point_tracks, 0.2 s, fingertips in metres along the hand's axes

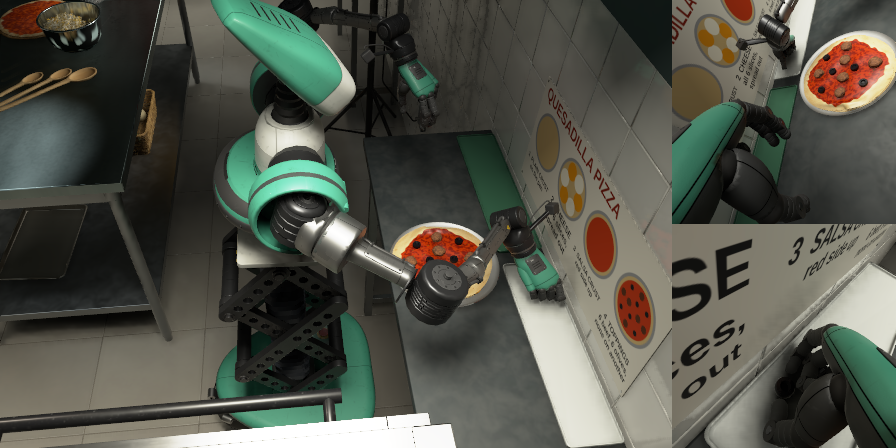R 502 154 1437, 32 52 79, 42 68 -61, 17, tips 17 24 107, 17 69 108, 6 43 74, -10 40 66, -21 39 60. L 196 -270 1513, 2 68 74, -66 -55 52, 62, tips 15 -8 124, 24 -85 125, 6 -86 125, -9 -40 66, -21 -39 59. Base. Camera 1162, -1 -68 -73
0: (543.8, 264.5, 1.342)
1: (541.1, 282.1, 1.449)
2: (550.9, 293.6, 1.426)
3 thumb: (0.017, 0.024, 0.107)
4 index: (0.017, 0.069, 0.108)
5 middle: (0.006, 0.043, 0.074)
6 ring: (-0.010, 0.040, 0.066)
7 little: (-0.021, 0.039, 0.060)
10: (417.3, 74.3, 1.424)
11: (401.6, 107.9, 1.534)
12: (425.3, 123.0, 1.492)
13 thumb: (0.015, -0.008, 0.124)
14 index: (0.024, -0.085, 0.125)
15 middle: (0.006, -0.086, 0.125)
16 ring: (-0.009, -0.040, 0.066)
17 little: (-0.021, -0.039, 0.059)
base: (0.000, 0.000, 0.000)

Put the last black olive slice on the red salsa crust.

0: (544.0, 264.6, 1.342)
1: (542.1, 283.2, 1.447)
2: (550.2, 292.7, 1.428)
3 thumb: (0.017, 0.028, 0.107)
4 index: (0.017, 0.065, 0.108)
5 middle: (0.006, 0.044, 0.073)
10: (417.4, 74.4, 1.424)
11: (401.7, 108.0, 1.534)
12: (425.3, 123.0, 1.492)
14 index: (0.024, -0.086, 0.125)
16 ring: (-0.010, -0.040, 0.065)
17 little: (-0.020, -0.039, 0.059)
